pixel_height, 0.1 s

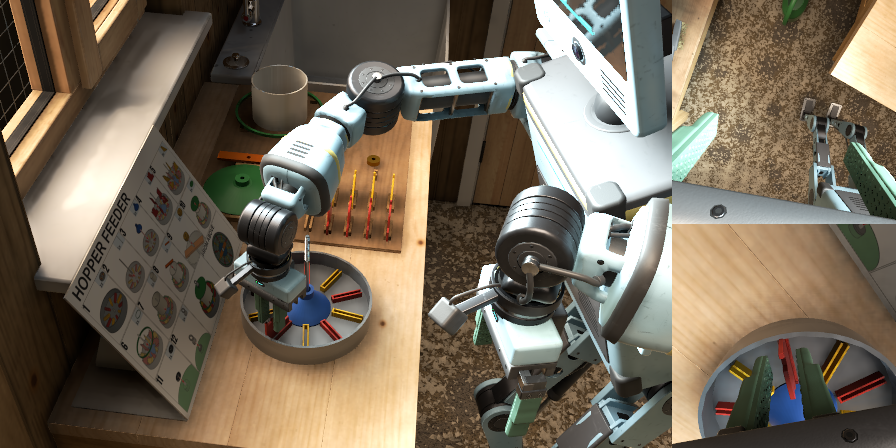R -72 1006 878, 1 100 0, -82 1 58, 22. L 200 685 521, 0 100 0, -15 0 99, 110. Base. Camera 1082, 2 67 74, 100 -4 0

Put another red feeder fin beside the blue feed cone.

R270301115500502500500 L499377398
